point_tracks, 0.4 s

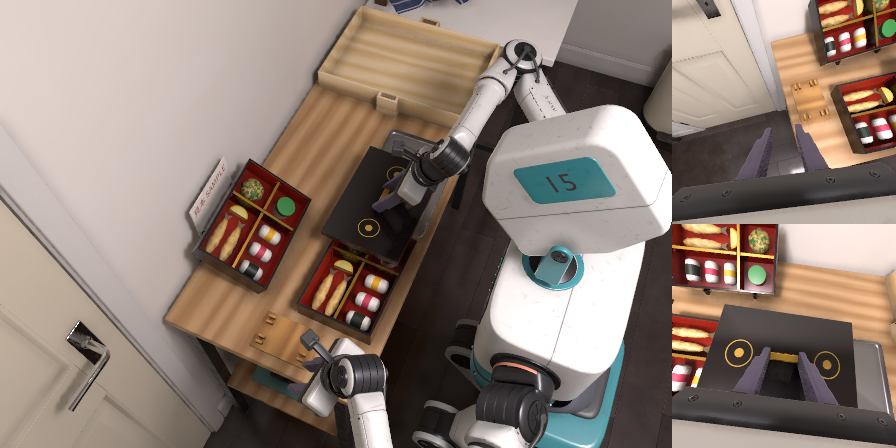R 112 -62 1421, -43 26 87, 44 -77 45, 49. L -64 294 1175, -40 24 89, 52 -74 43, 40. Camera 1294, -3 -52 -85
0: (411.0, 179.1, 1.317)
1: (377.2, 207.5, 1.405)
2: (389.4, 184.8, 1.437)
10: (325.8, 375.8, 1.069)
11: (309.9, 363.9, 1.188)
12: (293.0, 390.4, 1.162)

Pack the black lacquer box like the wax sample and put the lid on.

0: (399.8, 215.5, 1.272)
1: (366.8, 241.0, 1.362)
2: (377.9, 220.3, 1.390)
10: (325.9, 376.1, 1.069)
11: (310.0, 364.0, 1.188)
12: (293.1, 390.5, 1.163)
